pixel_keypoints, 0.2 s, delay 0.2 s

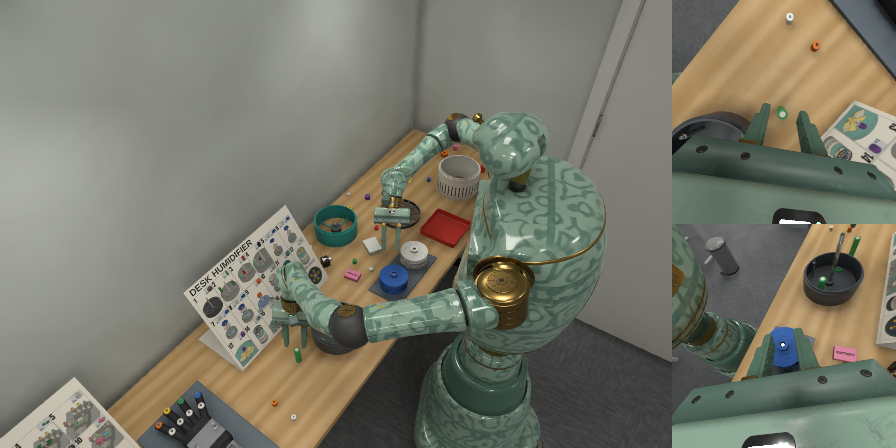R 170 71 1480, -6 99 -10, -99 -5 10, 28. L -114 331 1323, 0 91 41, -99 -6 13, 38. Base. Camera 1251, -6 -72 -69

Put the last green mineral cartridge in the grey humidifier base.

R555476500 L458631519 B500500500
